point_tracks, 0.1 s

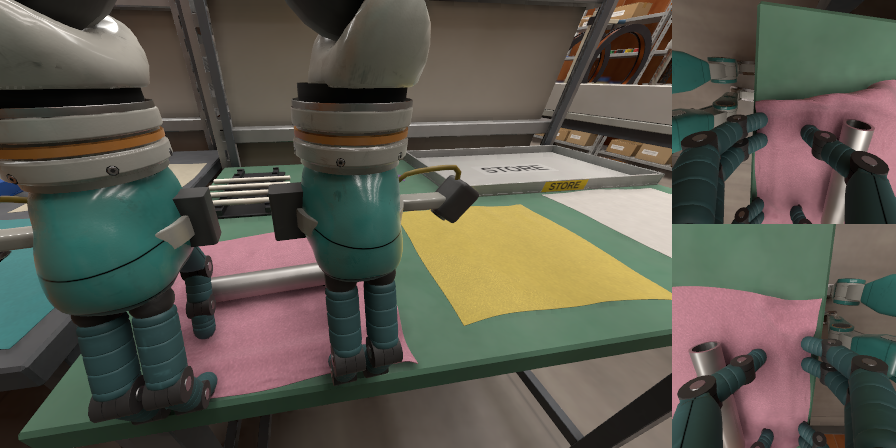R 7 89 209, 0 86 52, 22 51 -84, 34, tips 0 -26 145, 12 25 146, -12 25 146. L -112 100 190, 0 86 51, -21 -50 84, 32, tips 0 25 145, 12 -24 146, -12 -24 146. Base. Head -9 31. Camera 202, 0 -85 -52
0: (347.3, 200.1, 0.147)
1: (336.8, 300.8, 0.232)
2: (352.0, 354.4, 0.187)
3: (0.000, -0.026, 0.145)
4: (0.012, 0.025, 0.146)
5: (-0.012, 0.025, 0.146)
10: (127.4, 217.5, 0.129)
11: (202.3, 321.9, 0.212)
12: (183.5, 384.8, 0.168)
13: (0.000, 0.025, 0.145)
14: (0.012, -0.024, 0.146)
15: (-0.012, -0.024, 0.146)
base: (0.000, 0.000, 0.000)
head: (-0.149, 0.549)

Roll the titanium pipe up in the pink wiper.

0: (347.2, 202.2, 0.148)
1: (337.7, 304.8, 0.230)
2: (350.8, 351.0, 0.191)
3: (0.000, -0.022, 0.145)
4: (0.012, 0.021, 0.146)
5: (-0.012, 0.021, 0.146)
10: (129.1, 220.6, 0.130)
11: (201.7, 327.6, 0.209)
12: (186.2, 379.9, 0.173)
13: (0.000, 0.020, 0.145)
14: (0.012, -0.020, 0.146)
15: (-0.012, -0.019, 0.146)
